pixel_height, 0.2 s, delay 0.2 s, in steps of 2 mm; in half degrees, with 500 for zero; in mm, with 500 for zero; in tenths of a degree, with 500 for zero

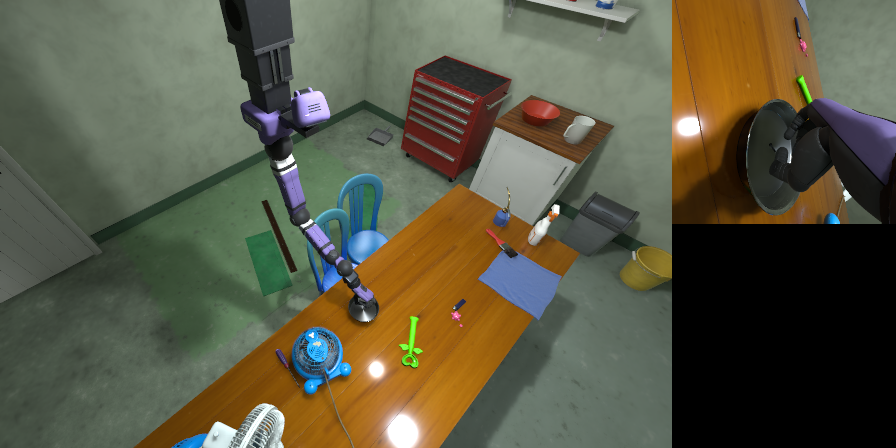R 127 1442 704, -10 91 -41, 97 0 -24, 2, tips 18 33 104, 18 63 104, 6 37 87, -9 31 78, -18 32 70. Base. Camera 2238, 0 76 65, 100 0 0

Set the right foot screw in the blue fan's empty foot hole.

R362307391500500500501t500500500i500500500m500499500r500500500l500500500
